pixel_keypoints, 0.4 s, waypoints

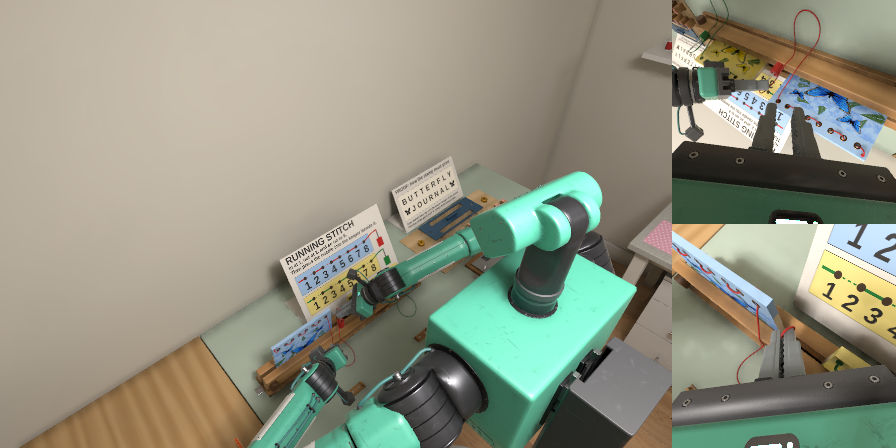R 15 277 1423, -67 52 53, 7 -66 74, 2. L -19 347 1244, 11 -8 99, -81 57 14, 18. Base. Camera 1279, -5 -75 -66

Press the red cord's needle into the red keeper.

R531606500503638496504624504 L486714499487693499498683499 B500500500
